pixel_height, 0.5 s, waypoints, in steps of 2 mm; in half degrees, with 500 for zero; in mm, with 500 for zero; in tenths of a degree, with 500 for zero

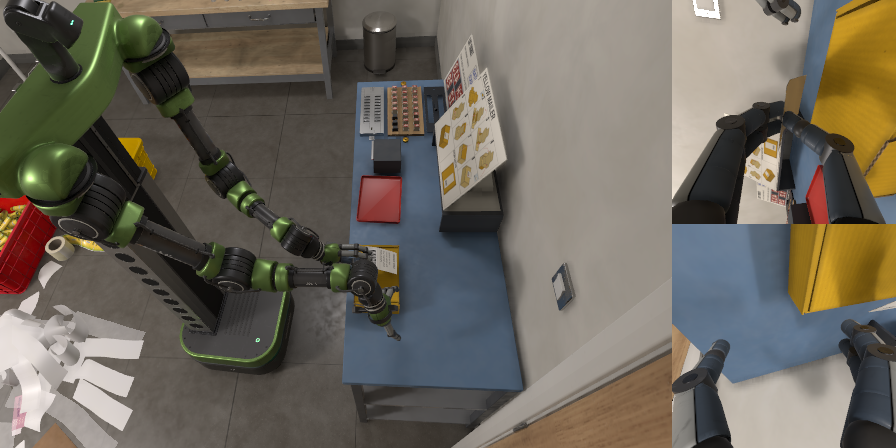R 68 1216 470, 38 89 25, -3 -26 97, 123, tips 0 -71 145, 12 69 147, -12 70 147. L -7 1195 652, 99 14 -6, -14 99 2, 0, tips 0 5 144, 12 -5 146, -12 -7 146. Base. Camera 2155, -7 83 55, 100 9 0

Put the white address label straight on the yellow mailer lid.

R394312469500500500499t500501500i500499500m500500500 L366267477500500500500t500478487i500523487m500519490 B500500500
